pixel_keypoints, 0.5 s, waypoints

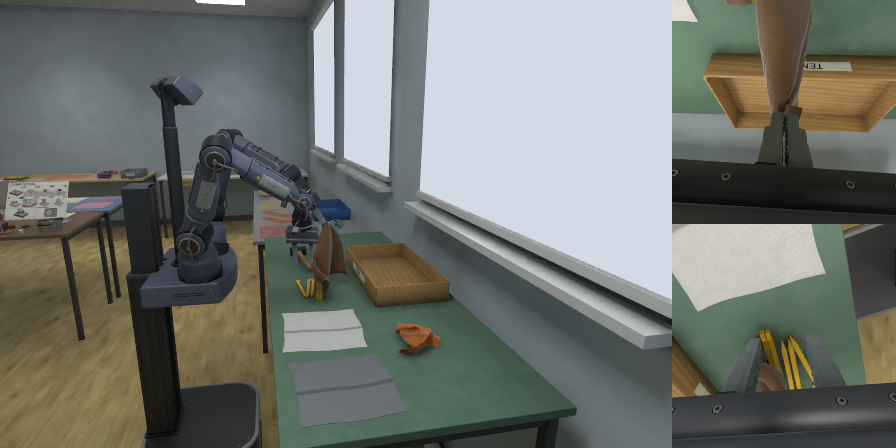R -116 129 1453, 1 94 35, -100 -2 7, 42. L -54 -13 1627, 56 79 27, -10 -25 96, 2. Base. Camera 688, 0 -97 -25

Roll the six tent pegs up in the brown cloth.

R466505500 L468458500485492503486496496 B500500500
